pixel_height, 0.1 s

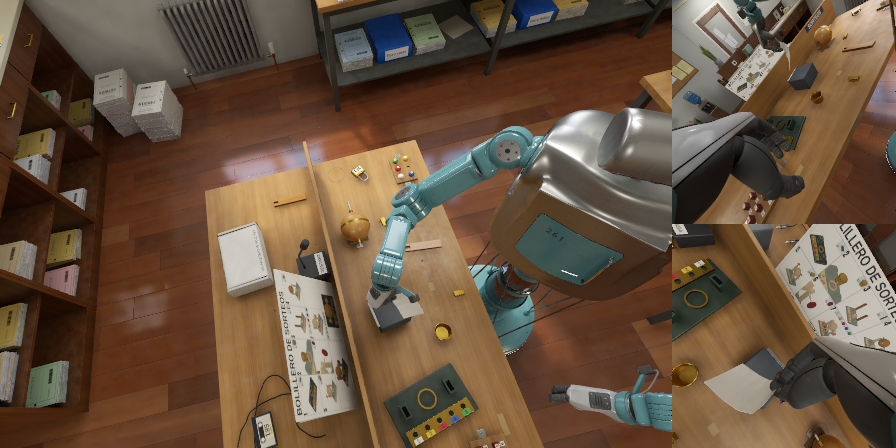R 59 1082 301, 47 84 26, -75 54 -39, 0, tips 13 44 123, 22 45 124, 5 51 124. L 487 1094 30, 0 100 0, 99 0 -17, 39, tips 15 -20 124, 21 -74 125, 4 -74 125. Base. Camera 1311, -9 89 45, 100 10 0

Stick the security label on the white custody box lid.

R396296230502481499500t509512496i497491496m500492496 L568396217500500500501t500500500i500500500m500500500 B500500500
